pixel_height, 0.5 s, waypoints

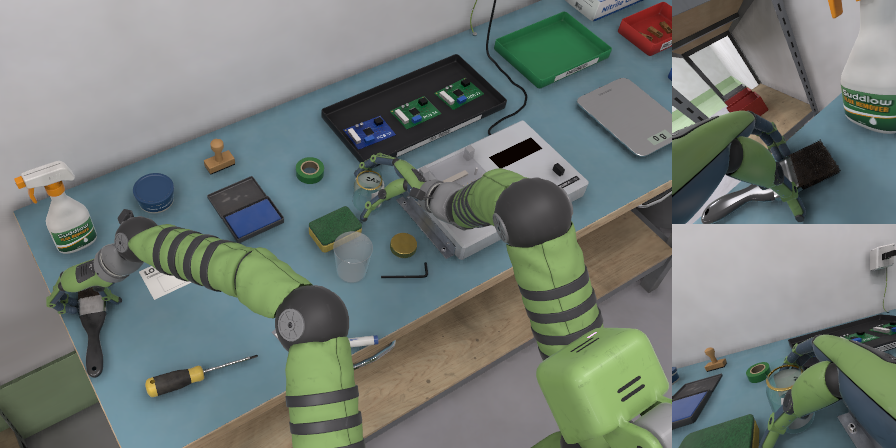R 90 1209 1012, -75 66 11, -6 -23 97, 83, tips 15 -9 143, 23 89 144, 6 89 144. L -427 1232 756, -8 99 9, 97 6 23, 64, tips 15 0 145, 23 -79 144, 6 -79 144. Camera 1248, 2 79 61, 100 -3 0

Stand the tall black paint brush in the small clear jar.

R363193040500500500485t500506501i500491500m500494500 L093301016500500500476t500494501i500509500m500509500
